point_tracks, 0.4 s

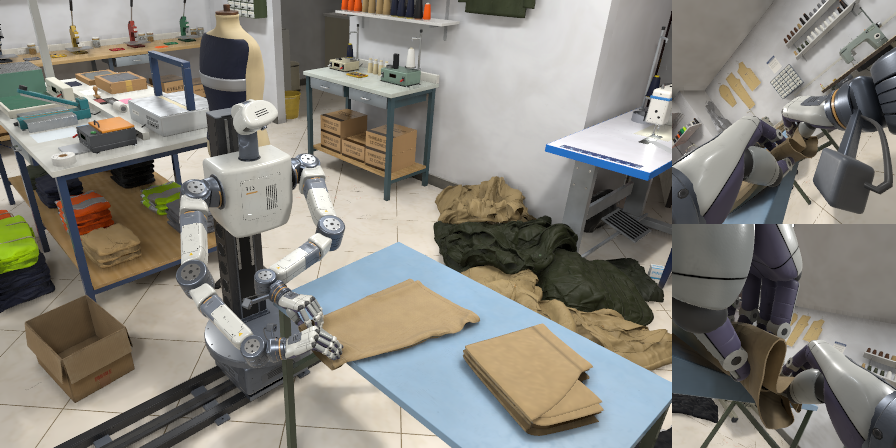R 2 345 1477, 87 44 21, 48 -78 -40, 0, tips 16 40 126, 22 55 127, 3 52 126, -13 47 122, -27 49 110. L -68 310 1542, 53 84 -9, -53 41 74, 0, tips 18 -43 122, 26 -57 126, 4 -55 125, -12 -50 122, -27 -51 109. Base. Camera 1725, 0 -89 -46
0: (296.7, 331.2, 1.452)
1: (333.8, 350.9, 1.481)
2: (337.3, 346.0, 1.473)
3: (0.016, 0.040, 0.126)
4: (0.022, 0.055, 0.127)
5: (0.003, 0.052, 0.126)
6: (-0.013, 0.047, 0.122)
7: (-0.027, 0.049, 0.110)
10: (289.6, 295.2, 1.554)
11: (309.7, 331.9, 1.550)
12: (313.2, 330.1, 1.535)
13: (0.018, -0.043, 0.122)
14: (0.026, -0.057, 0.126)
15: (0.004, -0.055, 0.125)
16: (-0.012, -0.050, 0.122)
17: (-0.027, -0.051, 0.109)
base: (0.000, 0.000, 0.000)

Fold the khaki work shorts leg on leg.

0: (297.7, 327.9, 1.449)
1: (334.4, 348.7, 1.478)
2: (338.0, 343.5, 1.470)
3: (0.020, 0.080, 0.105)
4: (0.019, 0.030, 0.116)
5: (0.004, 0.042, 0.120)
10: (291.0, 292.1, 1.553)
11: (310.2, 329.4, 1.548)
12: (313.8, 327.5, 1.533)
13: (0.020, -0.070, 0.108)
14: (0.019, -0.035, 0.116)
15: (0.004, -0.045, 0.120)
16: (-0.012, -0.049, 0.122)
